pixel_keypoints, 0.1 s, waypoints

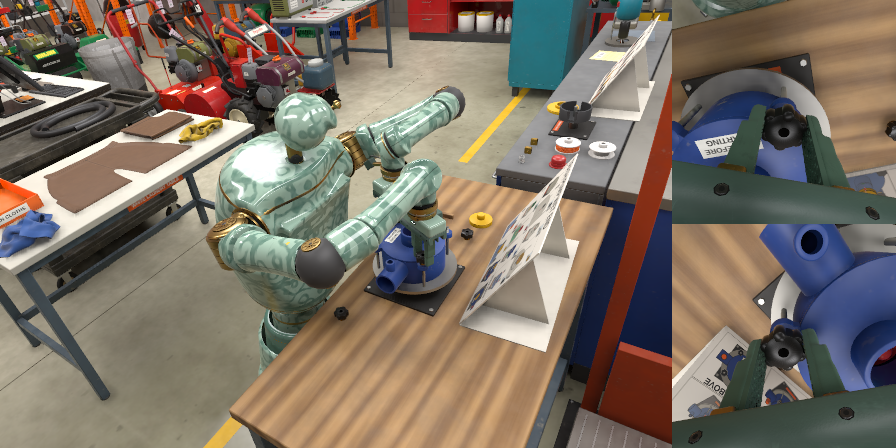R 204 74 1101, 14 81 57, -47 -45 76, 32. L 163 -21 1252, 13 81 57, 86 -38 35, 32. Base. Camera 1717, -13 -81 -57

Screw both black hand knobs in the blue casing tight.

R585482498592553502580540495 L558427500563484495557488504 B500501500
